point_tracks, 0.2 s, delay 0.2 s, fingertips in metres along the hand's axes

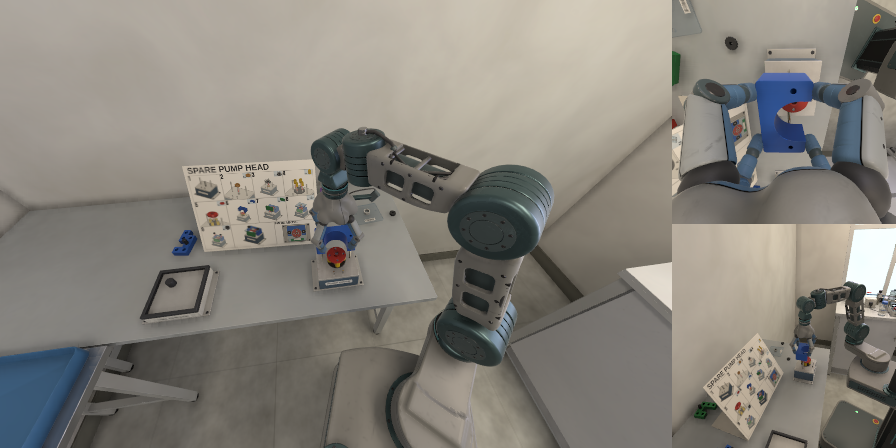R -2 31 634, 0 66 75, -61 60 -52, 89, tips 0 -54 157, 55 0 157, 0 55 157, -54 0 157. Base. Head 12 49. Camera 1539, 0 -66 -75
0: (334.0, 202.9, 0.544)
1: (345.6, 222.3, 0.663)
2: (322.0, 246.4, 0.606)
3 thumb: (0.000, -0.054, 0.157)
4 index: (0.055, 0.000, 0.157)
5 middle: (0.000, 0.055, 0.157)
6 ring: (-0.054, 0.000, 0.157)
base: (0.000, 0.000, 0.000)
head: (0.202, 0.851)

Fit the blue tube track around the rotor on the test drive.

0: (335.4, 204.3, 0.548)
1: (344.5, 224.9, 0.663)
2: (324.6, 245.6, 0.613)
3 thumb: (0.000, -0.034, 0.153)
4 index: (0.023, 0.000, 0.149)
5 middle: (0.000, 0.023, 0.149)
6 ring: (-0.023, 0.000, 0.149)
